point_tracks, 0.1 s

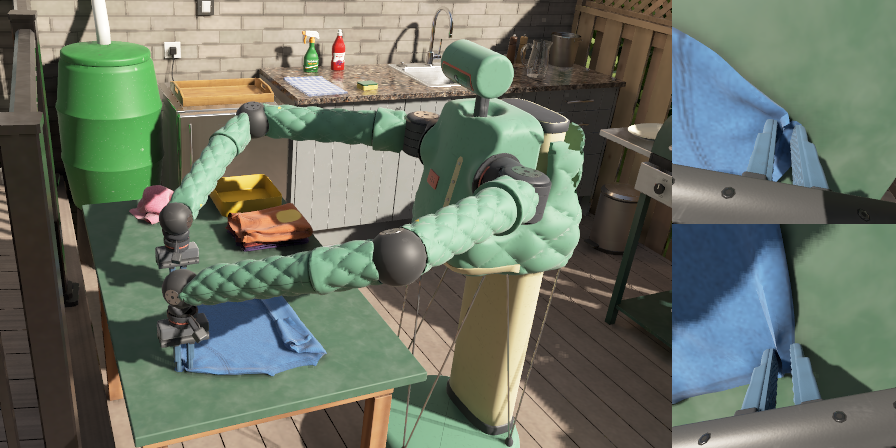R -444 173 1962, -6 90 43, -91 13 -40, 15. L -360 331 1651, -7 90 44, -91 12 -40, 16. Base. Camera 1856, 7 -90 -44
0: (176.0, 246.6, 1.910)
1: (183.6, 283.3, 1.969)
2: (171.3, 285.2, 1.955)
10: (181.9, 320.4, 1.598)
11: (175.5, 364.1, 1.644)
12: (190.6, 361.1, 1.658)
base: (0.000, 0.000, 0.000)

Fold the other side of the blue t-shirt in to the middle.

0: (177.1, 247.4, 1.913)
1: (183.8, 284.1, 1.971)
2: (173.3, 285.8, 1.959)
10: (183.2, 321.2, 1.602)
11: (178.3, 364.9, 1.648)
12: (190.9, 362.3, 1.660)
